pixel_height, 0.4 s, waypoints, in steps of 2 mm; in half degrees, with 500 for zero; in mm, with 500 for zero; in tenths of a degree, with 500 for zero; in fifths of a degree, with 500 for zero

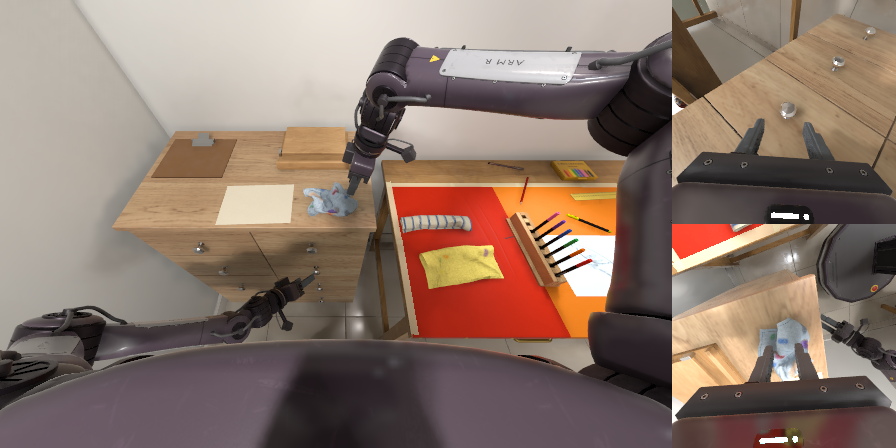R 44 432 412, -20 98 4, -20 0 -98, 30. L -111 773 278, 51 57 64, -77 63 5, 55. Base. Head 0 56. Camera 1423, 0 83 56, 100 0 0

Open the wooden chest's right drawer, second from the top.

R352184496 L307279314499494495500 B500500500 E499500
